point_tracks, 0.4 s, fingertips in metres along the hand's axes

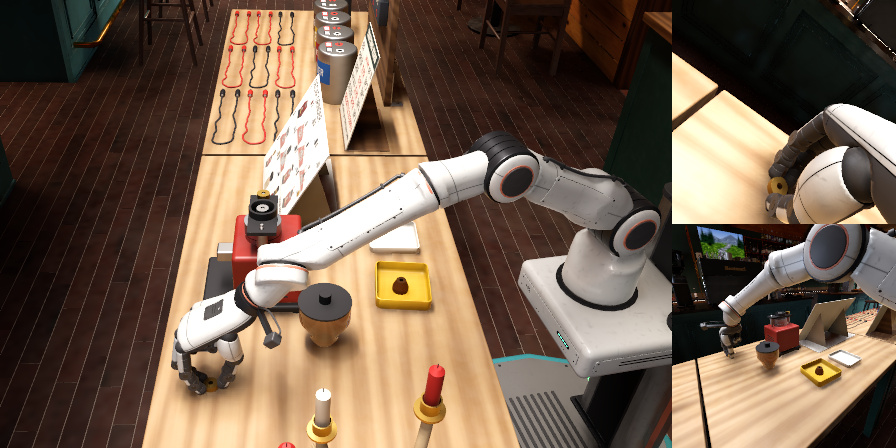R -232 291 1233, -4 80 60, -100 0 -7, 16, tips 21 47 177, 34 84 178, 9 85 178, -14 58 91, -30 56 82. Base. Camera 1780, 4 -80 -60
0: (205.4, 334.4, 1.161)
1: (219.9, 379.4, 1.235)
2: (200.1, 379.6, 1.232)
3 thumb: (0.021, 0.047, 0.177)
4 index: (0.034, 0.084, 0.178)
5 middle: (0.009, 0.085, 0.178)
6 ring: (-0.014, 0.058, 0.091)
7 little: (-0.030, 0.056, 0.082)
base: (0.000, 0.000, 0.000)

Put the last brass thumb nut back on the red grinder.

0: (205.5, 322.3, 1.151)
1: (215.8, 368.5, 1.224)
2: (204.4, 368.6, 1.223)
3 thumb: (0.023, 0.065, 0.170)
4 index: (0.032, 0.073, 0.174)
5 middle: (0.009, 0.076, 0.174)
6 ring: (-0.014, 0.058, 0.085)
7 little: (-0.029, 0.057, 0.077)
